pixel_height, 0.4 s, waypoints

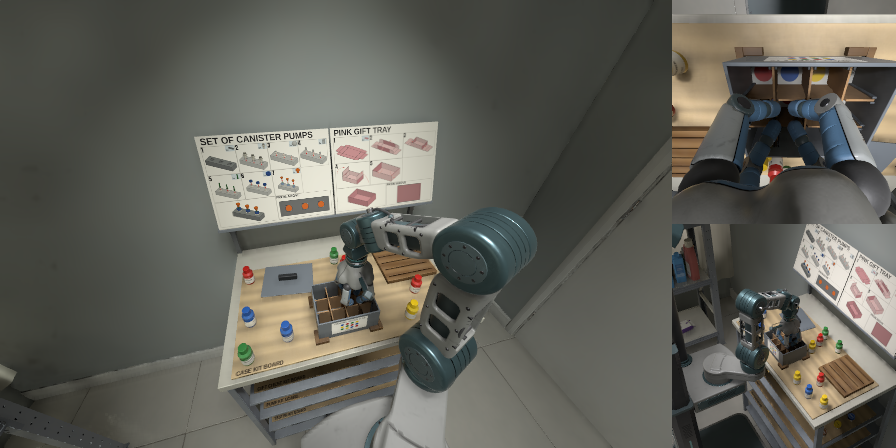R 56 609 434, 0 100 0, -86 1 52, 21, tips 0 -20 157, 21 0 157, 0 21 157, -19 0 157. Base. Camera 705, 0 60 80, 100 0 0

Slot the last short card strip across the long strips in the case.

R353286137500500500503t500498501i500500501m500500501r497500501 B500500500
